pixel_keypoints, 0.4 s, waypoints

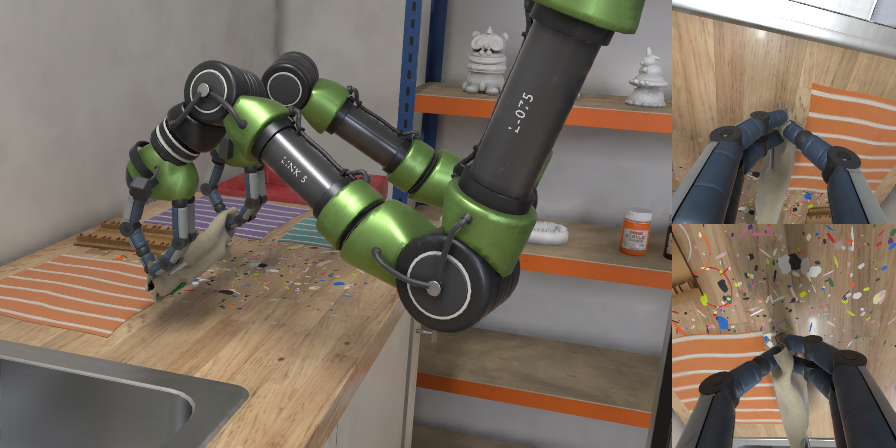R -163 -9 1199, -14 95 29, 92 24 -31, 0, tips 0 -7 143, 12 8 145, -12 7 145. L -229 47 988, -14 95 29, -97 -20 17, 0, tips 0 6 146, 12 -5 147, -12 -6 148. Base. Camera 1330, 5 -96 -27

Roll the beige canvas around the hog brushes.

R403377500t500507497i500495498m500494498 L327418500t500484492i500513494m500514494
